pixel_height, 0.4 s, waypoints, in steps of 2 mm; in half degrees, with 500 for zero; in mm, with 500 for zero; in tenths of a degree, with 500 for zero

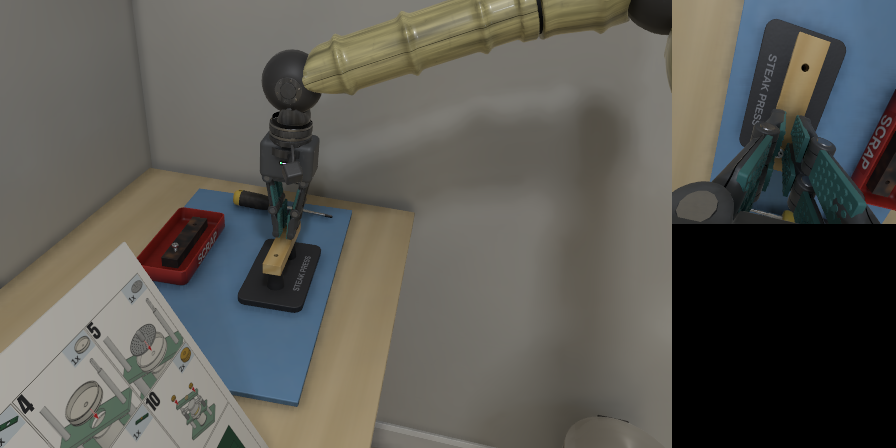R -48 459 740, -2 100 0, -99 -2 17, 9. Base. Camera 1360, 4 53 85, 100 -7 0

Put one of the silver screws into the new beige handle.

R286221450499500499515 B500500500
